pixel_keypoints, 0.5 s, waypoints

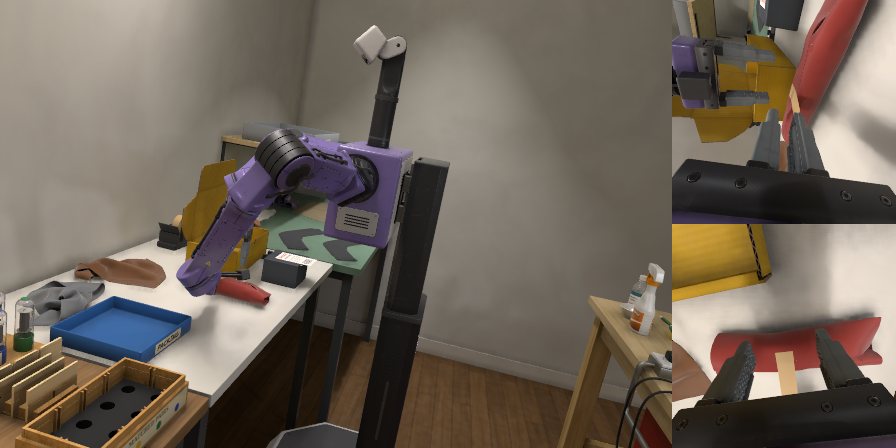R -296 98 1488, -16 96 22, 97 19 -13, 66. L -309 124 1358, -6 6 100, -21 98 -8, 14. Base. Camera 554, 17 -96 -22

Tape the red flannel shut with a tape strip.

R399489500380546500408555500 L362582521373591519376568519 B500500500
